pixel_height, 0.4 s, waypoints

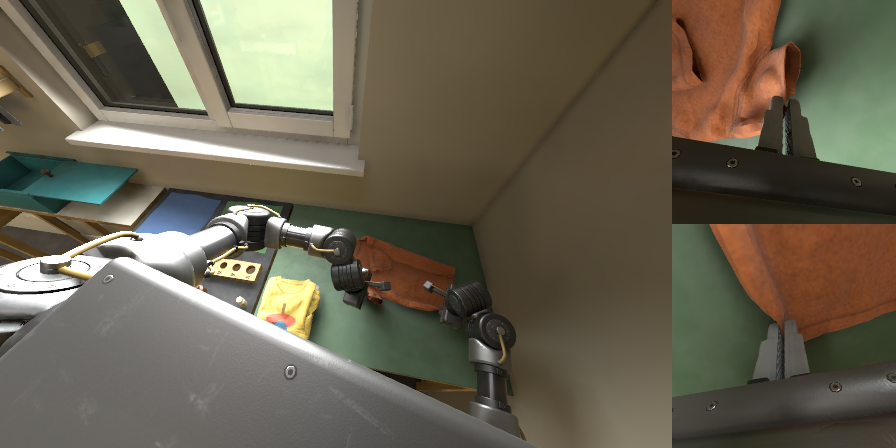R 353 758 215, 12 98 14, 39 -18 91, 4. L 93 728 255, 30 95 8, -37 20 -91, 5. Base. Head 22 53. Camera 788, 0 80 60, 100 0 0

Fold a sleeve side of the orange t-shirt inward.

R446302046508500496502 L371272103510500496502 B500500500 E499500
